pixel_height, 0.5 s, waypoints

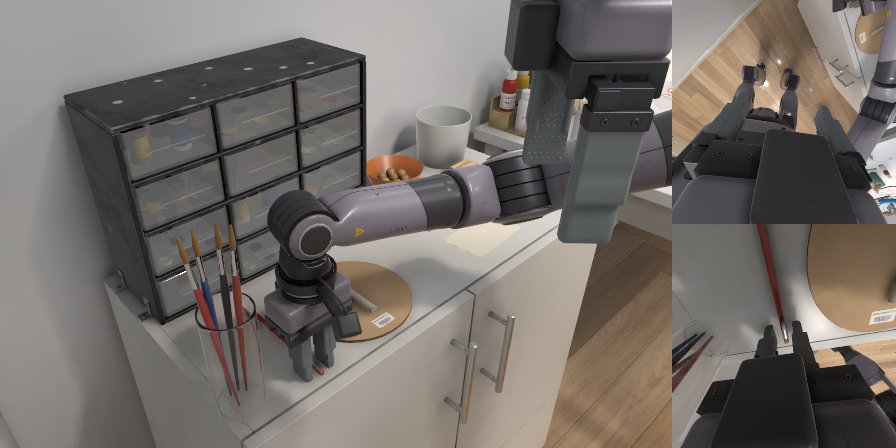R -45 531 513, 0 100 2, 75 -1 66, 24. L 145 181 332, 0 100 0, 7 0 100, 94. Camera 544, -2 54 84, 100 3 0

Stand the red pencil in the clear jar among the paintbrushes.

R313362010500500500476 L561180363
